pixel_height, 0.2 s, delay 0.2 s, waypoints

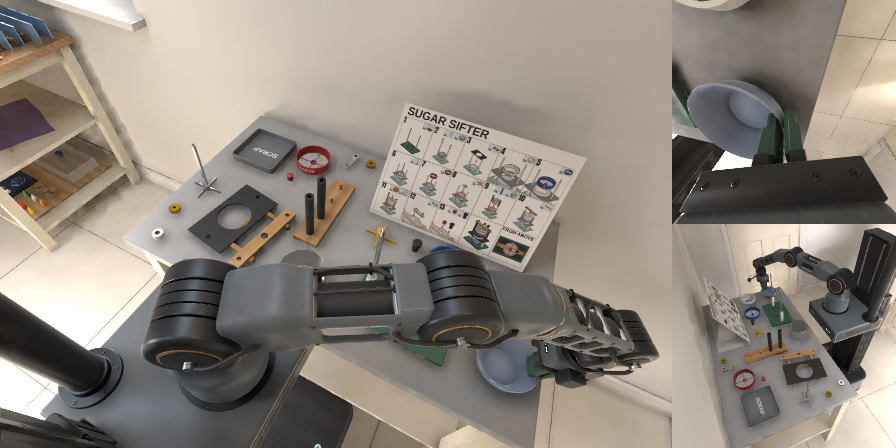R 433 697 206, -20 98 5, 96 21 -20, 7. Base. Camera 741, 4 78 62, 100 -5 0

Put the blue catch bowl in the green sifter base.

R537363054500500500493 B500500500
